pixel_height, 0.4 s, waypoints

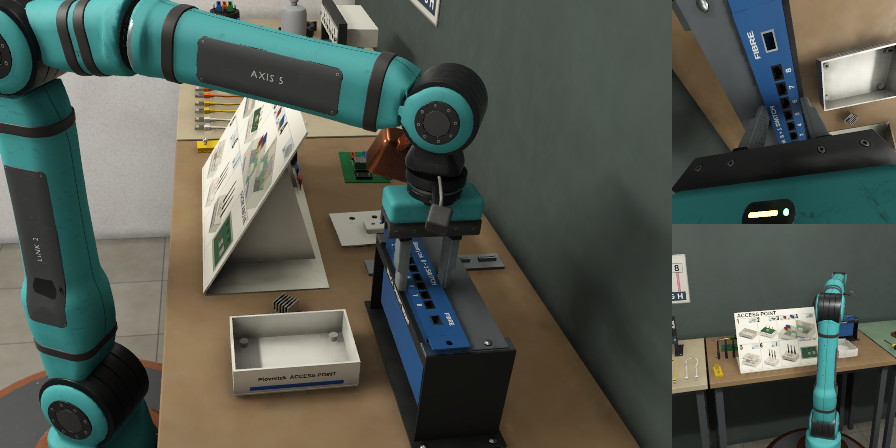R 133 511 742, 0 100 0, -99 0 -16, 44. Base. Camera 660, 2 51 86, 100 -5 0

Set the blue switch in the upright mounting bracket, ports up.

R422276150500500500498 B500500500
